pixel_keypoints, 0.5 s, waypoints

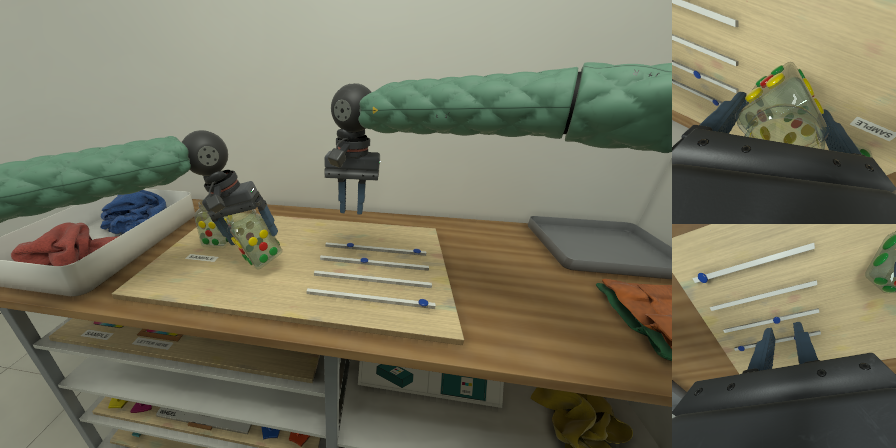R 35 -37 678, 0 89 45, -98 -8 16, 27. L -197 25 712, 31 80 52, -95 21 25, 100. Camera 1265, 0 -89 -45

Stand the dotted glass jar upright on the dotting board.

R516394500 L407453511393535450439515552
